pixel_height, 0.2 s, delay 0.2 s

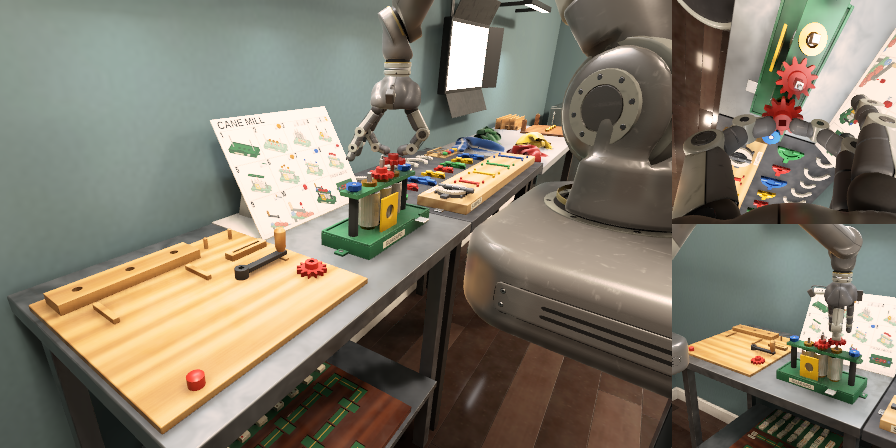R 137 197 952, 0 100 0, -95 0 32, 16, tips 0 -22 158, 30 96 176, 0 17 160, -30 97 176. Base. Camera 384, 0 37 93, 100 0 0

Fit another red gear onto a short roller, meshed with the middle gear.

R391156177500501500485t500510495i500500500m500485492r500500500 B500500500
